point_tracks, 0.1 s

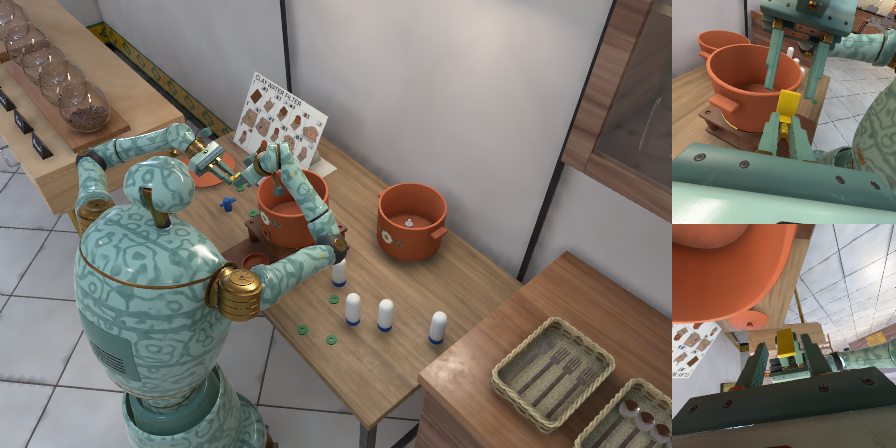R -280 -138 1704, -60 22 77, -53 62 -58, 46. L -323 -140 1739, 77 63 -4, -53 61 -59, 15. Base. Camera 1429, -1 -70 -72
0: (261.8, 165.3, 1.611)
1: (248.7, 170.9, 1.723)
2: (235.0, 183.5, 1.684)
10: (200.0, 152.9, 1.743)
11: (226.3, 180.6, 1.729)
12: (233.5, 174.2, 1.749)
base: (0.000, 0.000, 0.000)

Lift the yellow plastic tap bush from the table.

0: (258.6, 167.1, 1.625)
1: (245.8, 172.5, 1.737)
2: (232.2, 185.0, 1.698)
10: (200.0, 152.9, 1.743)
11: (227.8, 179.2, 1.733)
12: (231.9, 175.5, 1.745)
